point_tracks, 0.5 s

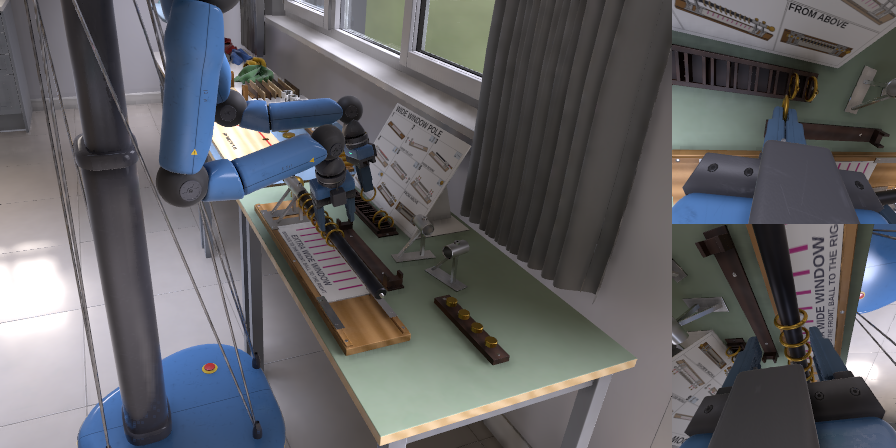R 0 -11 1384, 8 73 68, -93 30 -22, 64. L 88 -107 1634, 23 90 37, 38 26 -89, 6. Base. Camera 781, 4 -88 -46
0: (330.7, 179.1, 1.303)
1: (351.1, 213.0, 1.393)
2: (318.5, 223.6, 1.375)
10: (356.6, 145.1, 1.589)
11: (367.8, 186.3, 1.622)
12: (364.0, 184.4, 1.645)
base: (0.000, 0.000, 0.000)

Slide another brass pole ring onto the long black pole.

0: (346.1, 186.5, 1.274)
1: (356.4, 196.4, 1.397)
2: (322.6, 202.5, 1.385)
10: (330.9, 137.2, 1.567)
11: (352.8, 172.6, 1.532)
12: (350.5, 176.0, 1.549)
